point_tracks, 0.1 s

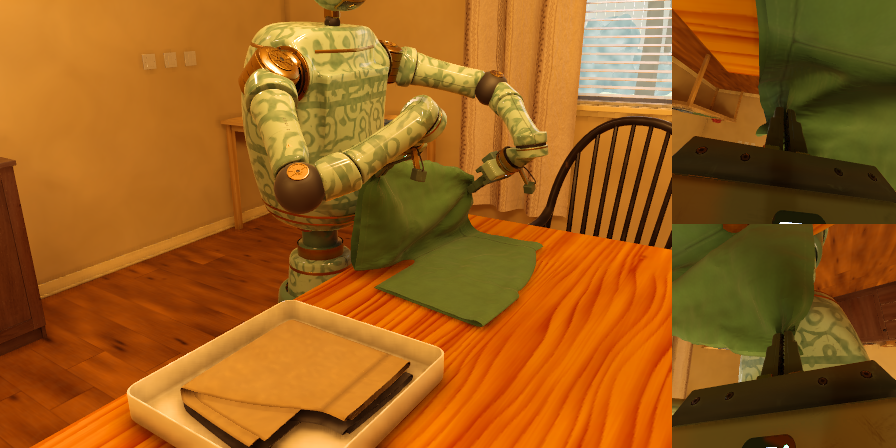R 101 -121 1316, -33 40 86, -82 33 -47, 4. L 369 -96 1567, -49 45 74, -74 23 -63, 4. Base. Camera 1332, -3 -95 -32
0: (402.5, 141.7, 1.213)
1: (383.8, 167.9, 1.321)
2: (375.6, 170.9, 1.310)
10: (504.0, 163.4, 1.478)
11: (469.7, 188.0, 1.560)
12: (475.0, 186.3, 1.575)
base: (0.000, 0.000, 0.000)

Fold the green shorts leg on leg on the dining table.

0: (398.1, 142.1, 1.222)
1: (378.4, 166.7, 1.331)
2: (371.4, 169.1, 1.321)
10: (501.3, 163.9, 1.485)
11: (466.4, 186.8, 1.568)
12: (471.6, 185.1, 1.583)
